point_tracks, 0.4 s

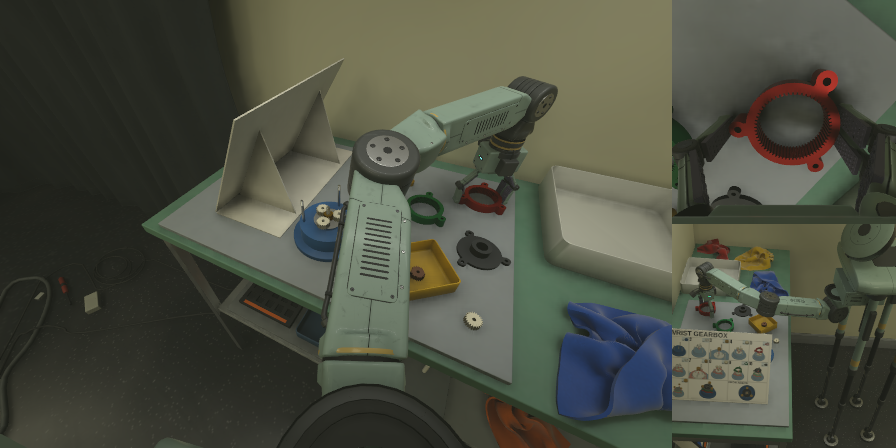R 369 -66 682, 0 71 71, 100 -5 5, 105. Base. Head 18 45. Camera 459, 0 -71 -71
0: (497.8, 156.2, 0.598)
1: (453.9, 198.4, 0.680)
2: (501.1, 196.4, 0.685)
base: (0.000, 0.000, 0.000)
head: (0.314, 0.786)

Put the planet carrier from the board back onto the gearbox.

0: (487.5, 144.9, 0.565)
1: (444.7, 190.7, 0.647)
2: (490.5, 188.6, 0.652)
head: (0.313, 0.786)
